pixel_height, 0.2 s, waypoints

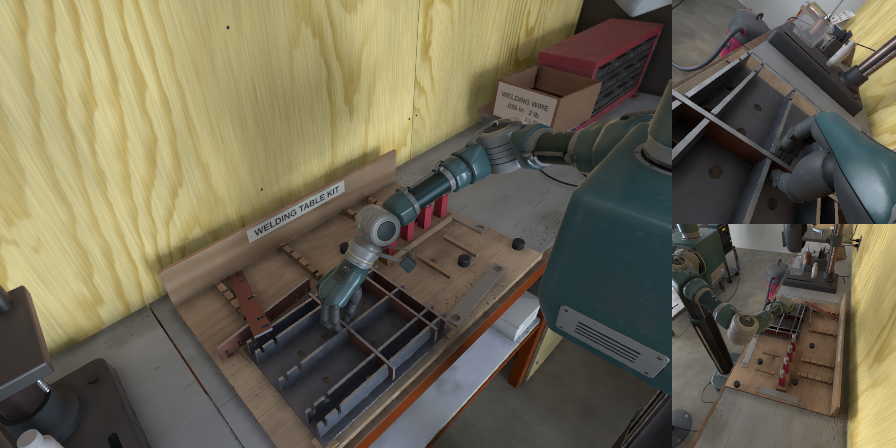R -31 694 545, -8 99 -7, -75 -11 -66, 8, tips 15 35 124, 24 58 125, 7 58 126, -10 43 56, -22 41 51. Base. Camera 749, -4 62 79, 100 6 0

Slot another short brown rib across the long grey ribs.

R340322056500500500503t500499500i500501500m500502500r500498504l500498503 B500500500
